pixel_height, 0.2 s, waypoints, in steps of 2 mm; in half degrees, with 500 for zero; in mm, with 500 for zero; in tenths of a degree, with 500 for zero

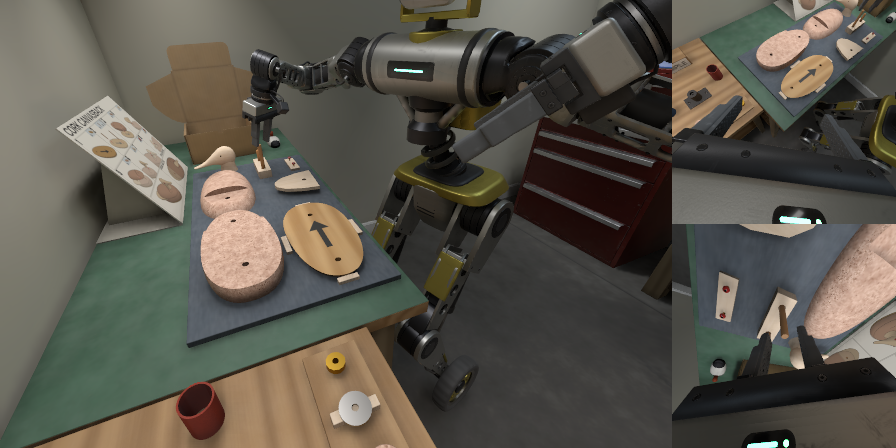R -240 267 909, -27 95 15, -50 0 -87, 36. L 150 105 331, -67 67 33, 50 8 86, 110. Base. Camera 1197, -3 54 84, 100 6 0

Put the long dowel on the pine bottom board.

R260145454 L479133546 B500500500
